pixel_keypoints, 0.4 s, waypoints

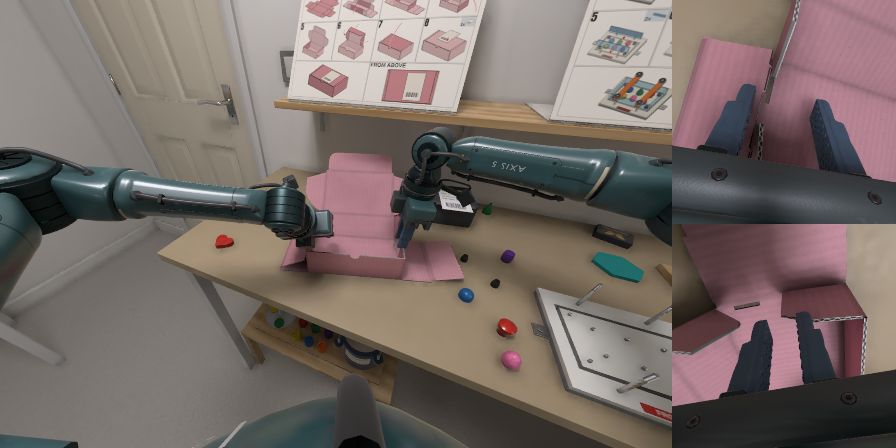R 151 33 513, -9 78 62, -8 62 -78, 21. L -48 24 551, 15 22 96, 99 -8 -14, 46. Base. Camera 411, 0 -79 -62

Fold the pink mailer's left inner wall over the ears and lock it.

R581460510563515514566536504 L470507527487518531471517519 B499500500
